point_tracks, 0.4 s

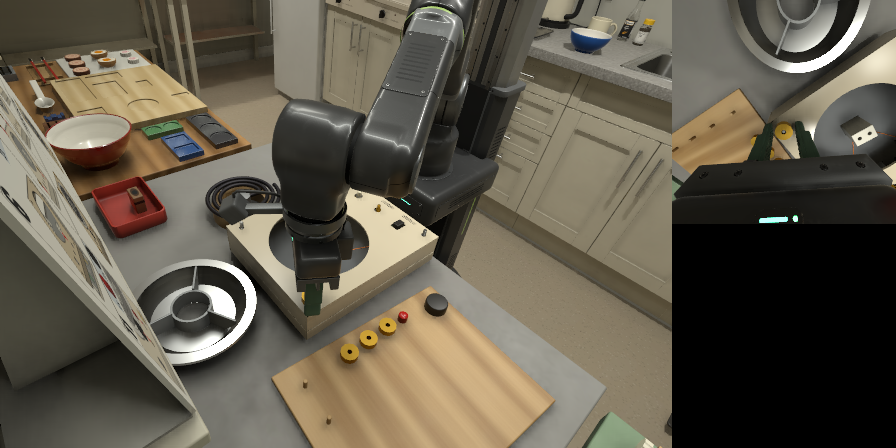R -34 93 523, -7 76 65, -15 -65 74, 31. Base. Camera 1345, 8 -76 -65
0: (313.0, 225.1, 0.445)
1: (311.8, 309.2, 0.504)
2: (307.7, 278.9, 0.542)
base: (0.000, 0.000, 0.000)

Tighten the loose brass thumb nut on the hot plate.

0: (313.5, 224.9, 0.445)
1: (326.9, 301.4, 0.514)
2: (293.6, 285.6, 0.531)
